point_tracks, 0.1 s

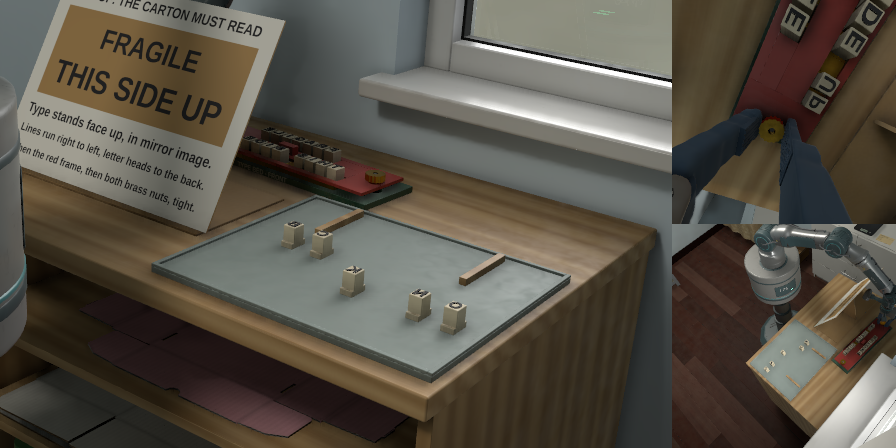R -212 -167 1814, -5 93 37, -49 29 -82, 29. Base. Camera 576, 6 -93 -37
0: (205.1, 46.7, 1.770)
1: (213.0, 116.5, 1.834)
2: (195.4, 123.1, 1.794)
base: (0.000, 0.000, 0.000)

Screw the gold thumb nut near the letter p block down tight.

0: (202.6, 45.8, 1.774)
1: (212.1, 117.3, 1.829)
2: (191.2, 120.2, 1.807)
